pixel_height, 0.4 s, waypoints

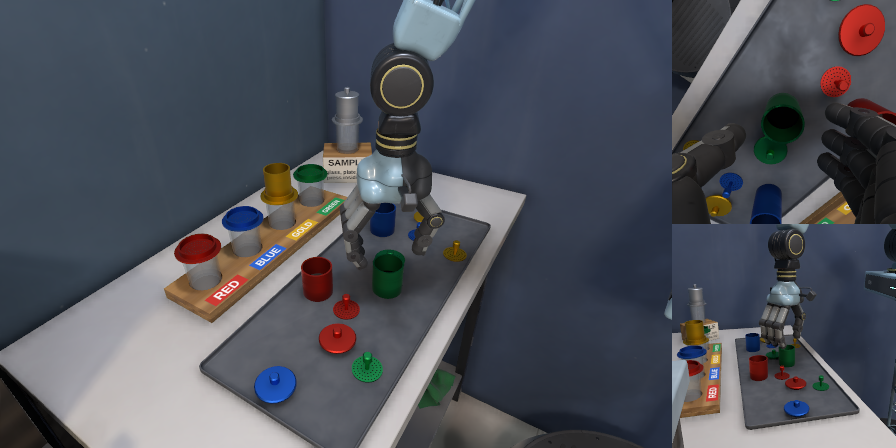R 81 427 578, -1 100 0, -100 -1 -6, 81, tips 0 -53 176, 30 50 178, 0 51 178, -30 50 178. Camera 530, -1 55 83, 100 2 0

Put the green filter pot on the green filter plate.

R388248097499500502501t500500500i500500500m500501500r500500500
